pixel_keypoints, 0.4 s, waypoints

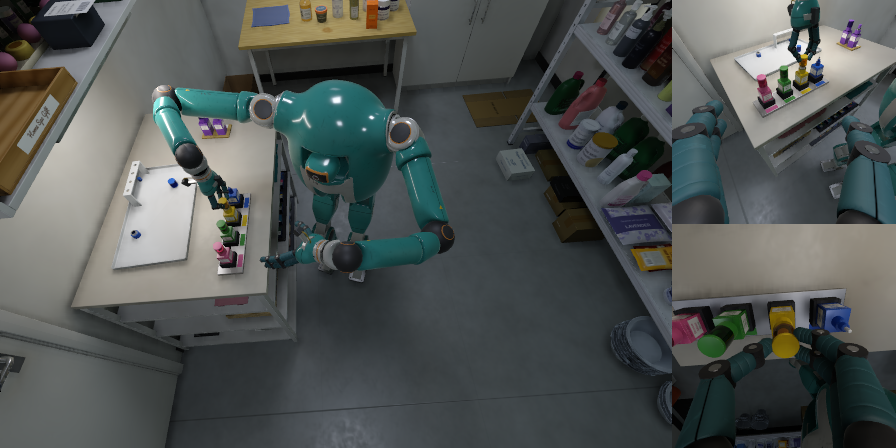R -398 -80 1099, 9 48 87, -5 -87 49, 19, tips 0 -19 145, 12 18 146, -12 18 146. L -148 53 887, -75 -10 66, 53 -70 49, 126, tips 0 75 145, 12 -74 147, -12 -74 147. Base. Camera 1874, -5 -52 -85

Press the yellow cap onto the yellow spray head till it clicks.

R372437509387472511388463505t500518492i500485494m500482493 L476536500 B500500500
